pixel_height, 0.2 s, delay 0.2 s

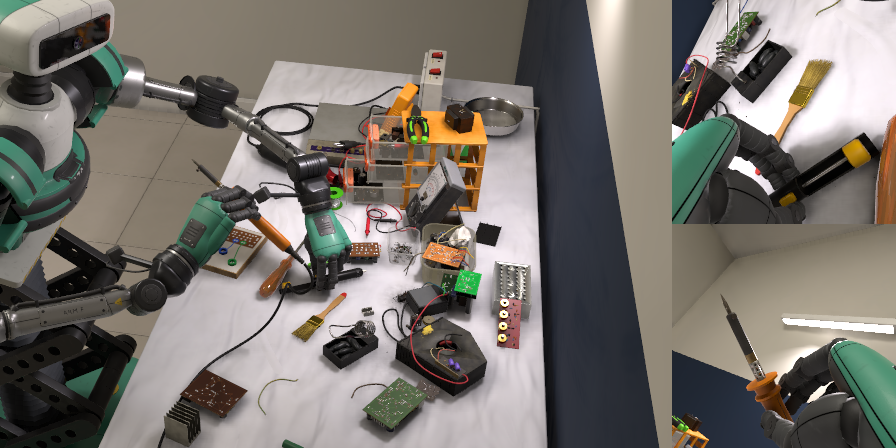R -122 877 1212, 59 34 73, 21 -94 27, 11, tips 22 40 122, 21 69 127, 4 63 127, -12 52 121, -27 57 109. L 12 1166 1392, 2 100 0, -40 0 92, 14, tips 15 -31 124, 24 -60 125, 6 -60 126, -10 -41 57, -21 -41 51. Base. Camera 1181, 2 59 80, 100 -4 0

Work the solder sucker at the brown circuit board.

R239210305500500500489t498518492i499482495m501495498r499500499 L321269039500500500486t501489497i499505498m500505498r499499499l500499499
